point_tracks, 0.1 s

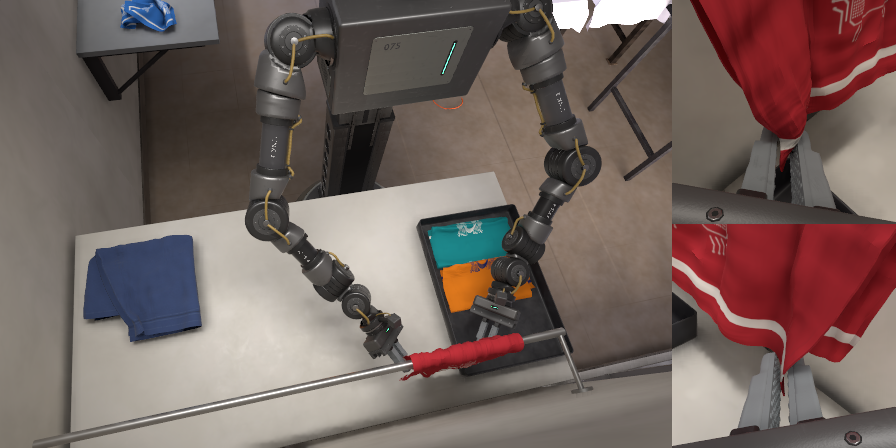R 178 358 1113, 61 79 7, -50 45 -74, 8. L 377 317 1131, -36 93 -5, -78 -27 56, 12. Base. Camera 2089, 7 -40 -91
0: (376.8, 327.4, 1.105)
1: (407.3, 360.2, 1.124)
2: (403.1, 367.8, 1.103)
10: (497.2, 302.2, 1.137)
11: (475.3, 343.3, 1.140)
12: (487.4, 348.7, 1.122)
base: (0.000, 0.000, 0.000)

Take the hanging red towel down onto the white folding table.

0: (376.4, 327.9, 1.103)
1: (406.6, 361.4, 1.120)
2: (403.1, 367.7, 1.103)
10: (497.6, 302.5, 1.136)
11: (476.8, 344.1, 1.138)
12: (486.7, 348.5, 1.123)
